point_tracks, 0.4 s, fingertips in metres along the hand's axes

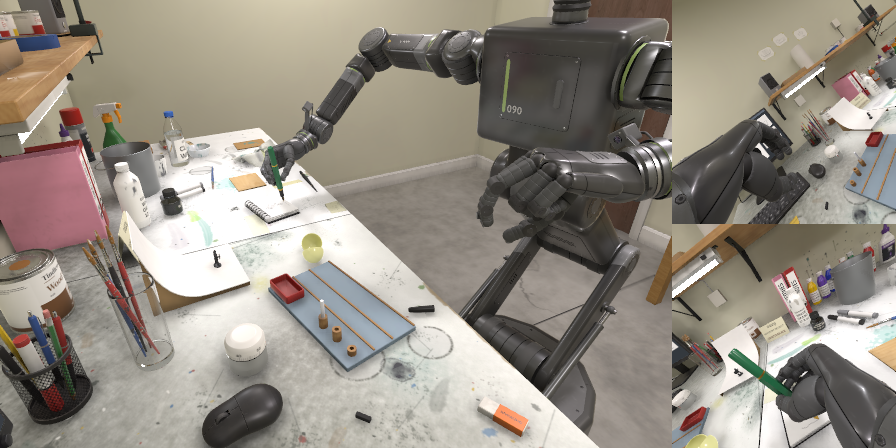R -157 -129 1096, 1 80 -60, -100 4 4, 11, tips 9 32 124, 22 58 126, 4 58 125, -13 58 121, -28 54 109. L 197 -1 493, -61 69 38, 79 54 29, 26, tips 15 -26 124, 24 -67 126, 7 -68 126, -10 -41 66, -21 -39 60. Base. Camera 511, -4 -88 -48
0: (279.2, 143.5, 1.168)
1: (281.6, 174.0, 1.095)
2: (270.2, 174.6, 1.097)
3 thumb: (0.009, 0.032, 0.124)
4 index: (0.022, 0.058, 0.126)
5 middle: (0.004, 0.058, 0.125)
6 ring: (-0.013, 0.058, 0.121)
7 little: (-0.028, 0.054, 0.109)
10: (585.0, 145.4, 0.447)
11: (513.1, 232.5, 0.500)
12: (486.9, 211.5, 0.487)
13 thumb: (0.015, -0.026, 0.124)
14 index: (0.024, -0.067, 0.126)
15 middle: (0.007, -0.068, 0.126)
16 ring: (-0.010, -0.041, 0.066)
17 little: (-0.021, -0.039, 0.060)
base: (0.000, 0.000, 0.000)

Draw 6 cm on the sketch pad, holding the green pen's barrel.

0: (276.9, 142.3, 1.178)
1: (277.1, 172.6, 1.106)
2: (269.7, 173.0, 1.106)
3 thumb: (0.010, 0.052, 0.117)
4 index: (0.021, 0.046, 0.122)
5 middle: (0.004, 0.054, 0.123)
6 ring: (-0.012, 0.055, 0.120)
10: (584.9, 145.5, 0.447)
11: (513.1, 232.6, 0.500)
12: (486.7, 211.6, 0.487)
15 middle: (0.006, -0.068, 0.126)
